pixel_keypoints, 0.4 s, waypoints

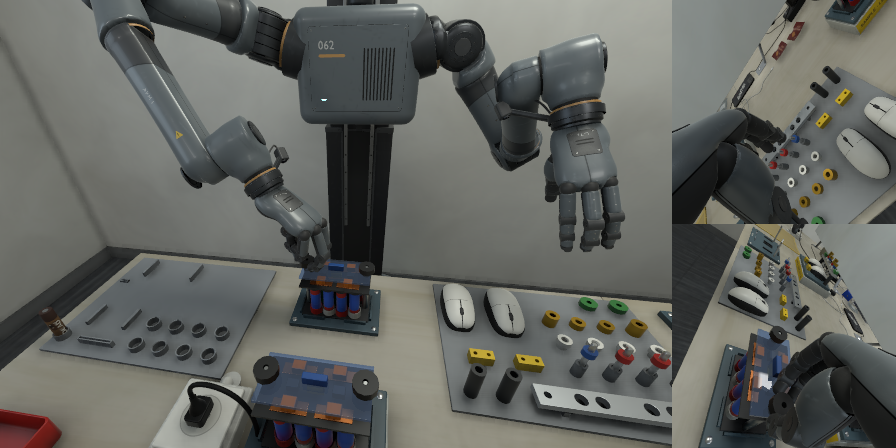R -52 60 539, 2 85 53, 84 27 -47, 20, tips 16 28 123, 25 64 124, 6 65 124, -14 43 56. L 360 -11 475, 30 76 58, 21 -64 74, 96, tips 17 13 122, 29 -106 123, 6 -107 125, -18 -107 121. Base. Camera 1190, -2 -85 -52

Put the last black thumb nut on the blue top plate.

R466459498468544496475554498t503514497i500493498m500493498r500500500 L737386499 B500500500
